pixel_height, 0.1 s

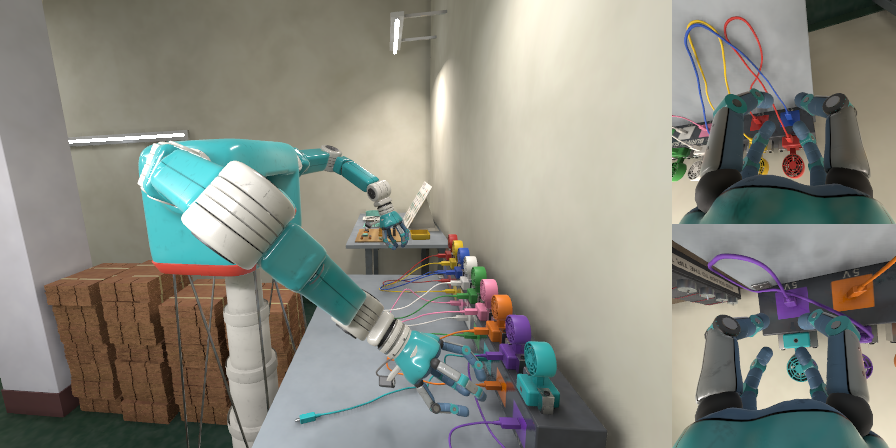R 196 375 481, 80 54 -26, 59 -67 44, 44, tips 0 -29 123, 29 0 123, 0 28 123, -28 0 123. L 220 332 1235, 32 94 -14, -32 24 91, 35, tips 0 24 123, 24 0 123, 0 -24 123, -24 0 123. Base. Camera 465, -1 19 98, 100 5 0

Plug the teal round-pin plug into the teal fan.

R450387094501531504495t500504500i496500500m500496500r504500500 L398243134500500500501t500500500i500500500m500500500r500500500 B500500500
